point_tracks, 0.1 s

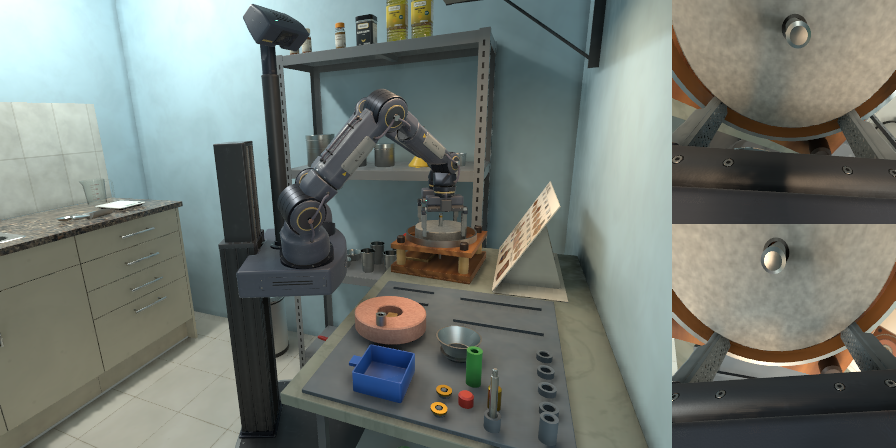R 348 28 1273, 4 98 22, 99 -2 -11, 110. L 365 -9 1412, 6 96 28, -99 3 11, 110. Base. Camera 503, -5 -97 -25
0: (443.4, 194.8, 1.247)
1: (422.2, 231.8, 1.280)
2: (463.3, 231.2, 1.266)
10: (437.2, 187.5, 1.379)
11: (418.2, 220.9, 1.419)
12: (455.3, 219.9, 1.405)
base: (0.000, 0.000, 0.000)

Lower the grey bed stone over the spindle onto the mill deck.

0: (443.2, 193.9, 1.244)
1: (422.4, 231.0, 1.281)
2: (463.4, 229.8, 1.267)
10: (436.9, 186.5, 1.381)
11: (418.1, 220.1, 1.418)
12: (455.2, 219.1, 1.403)
